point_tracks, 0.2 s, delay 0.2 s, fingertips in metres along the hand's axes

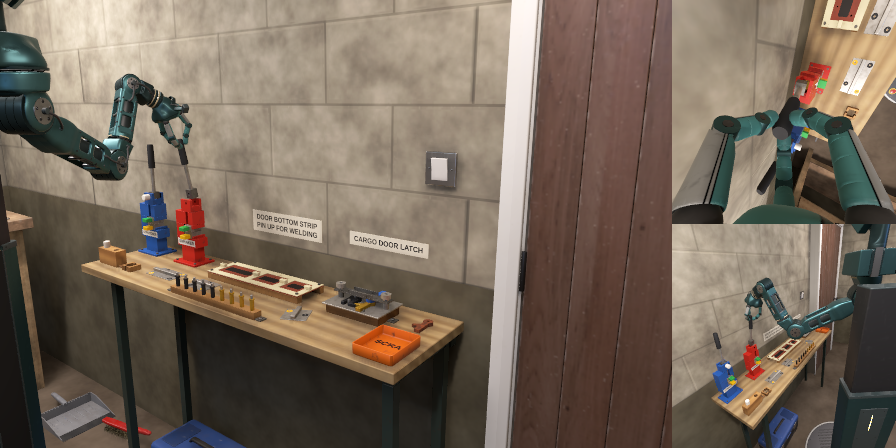R -521 -271 1831, 26 81 53, -80 49 -35, 17, tips 0 -16 151, 14 8 151, -15 9 152. Base. Camera 577, -1 -97 -23
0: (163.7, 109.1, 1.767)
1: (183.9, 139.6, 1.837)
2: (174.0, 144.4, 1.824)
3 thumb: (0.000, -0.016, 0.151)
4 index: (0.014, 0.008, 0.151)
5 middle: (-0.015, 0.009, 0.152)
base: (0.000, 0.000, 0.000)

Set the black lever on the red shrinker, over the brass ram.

0: (162.5, 110.1, 1.764)
1: (180.8, 141.6, 1.832)
2: (174.9, 144.5, 1.824)
3 thumb: (-0.001, 0.007, 0.137)
4 index: (-0.015, -0.007, 0.129)
5 middle: (0.016, -0.010, 0.128)
